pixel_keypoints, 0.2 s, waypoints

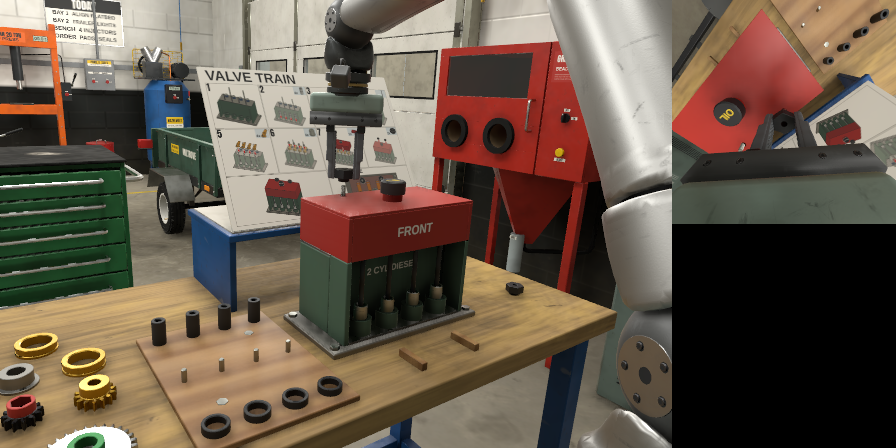R 13 -86 805, -4 96 26, -100 -5 4, 29. Base. Camera 366, 4 -97 -26

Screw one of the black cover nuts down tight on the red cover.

R510315504513430505501428503 B500500500
